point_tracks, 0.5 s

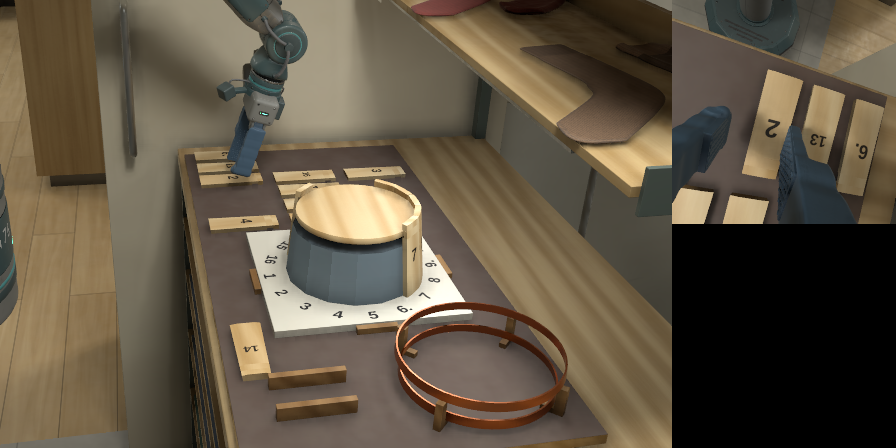R -185 -127 1606, -37 80 47, -20 -56 80, 48. Base. Camera 701, 5 -89 -46
0: (257.6, 99.8, 1.549)
1: (238.5, 164.5, 1.578)
2: (234.4, 146.3, 1.633)
base: (0.000, 0.000, 0.000)

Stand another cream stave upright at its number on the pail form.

0: (258.3, 100.7, 1.563)
1: (237.1, 164.3, 1.590)
2: (232.4, 146.1, 1.644)
